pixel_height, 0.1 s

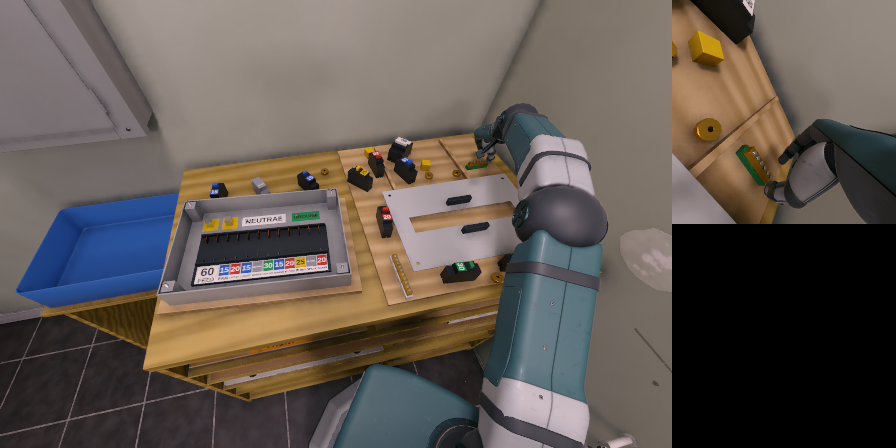R 470 539 688, 42 90 8, -19 0 98, 17, tips 15 24 124, 16 69 125, 6 43 75. Base. Head 29 53. Camera 597, 0 79 61, 100 0 0

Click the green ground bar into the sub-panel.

R483155055500499499500t500500500i499500500m500500500 B500500500
